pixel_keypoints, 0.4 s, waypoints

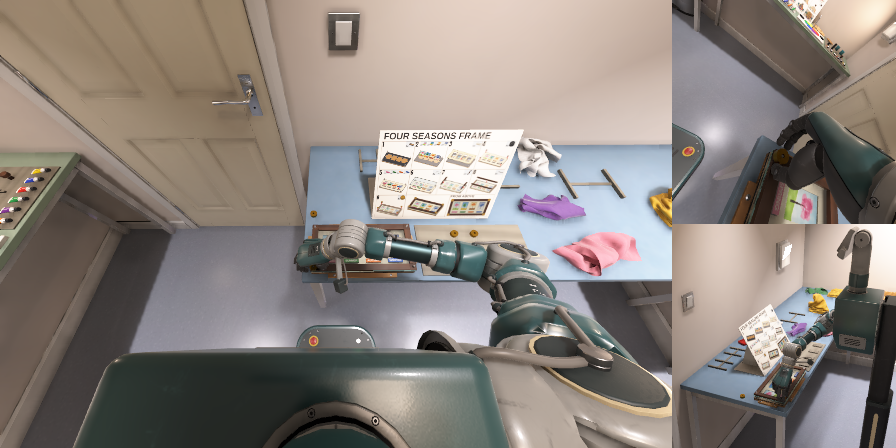R -69 132 680, 1 46 89, -100 -5 4, 28, tips 14 25 124, 24 68 125, 7 69 126, -10 40 64, -22 40 57. Base. Head 0 62. Camera 1495, 0 -47 -88

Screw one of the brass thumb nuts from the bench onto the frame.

R473541505482555514473568493t500500500i500500500m500500500r500500501l500500502 B500500500
